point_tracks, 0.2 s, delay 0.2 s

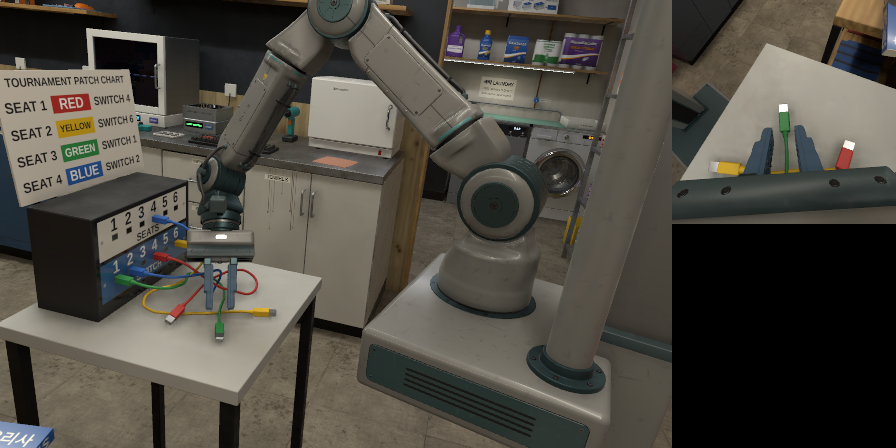R -194 131 811, 6 95 -29, -96 -2 -26, 24. Base. Camera 453, 10 -94 -33
0: (219.9, 232.3, 0.846)
1: (232.5, 301.0, 0.817)
2: (205.7, 301.6, 0.805)
base: (0.000, 0.000, 0.000)

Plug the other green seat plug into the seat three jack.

0: (218.4, 249.0, 0.838)
1: (231.9, 318.8, 0.809)
2: (204.7, 319.9, 0.797)
